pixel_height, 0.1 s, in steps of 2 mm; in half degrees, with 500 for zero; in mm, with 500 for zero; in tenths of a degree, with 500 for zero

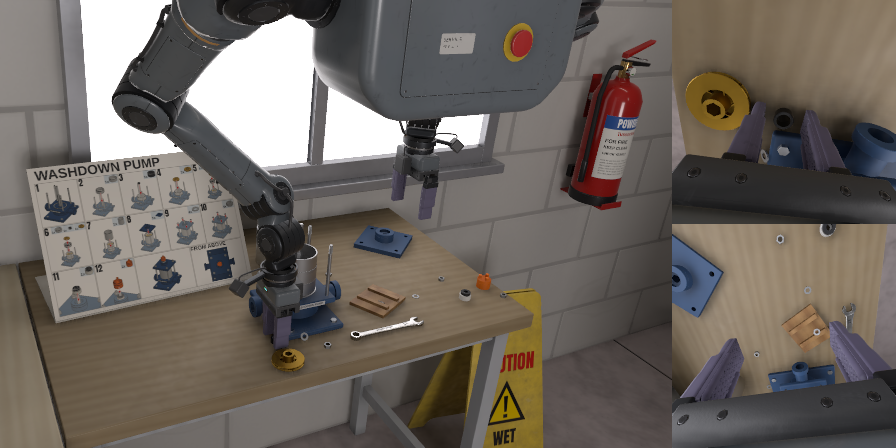R 213 584 1381, 1 100 0, 48 0 -88, 94. L -51 773 1127, 1 100 0, -48 0 88, 40. Base. Camera 1570, 4 42 91, 100 -9 0

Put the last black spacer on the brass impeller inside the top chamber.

R410203493 L275334398500500500475
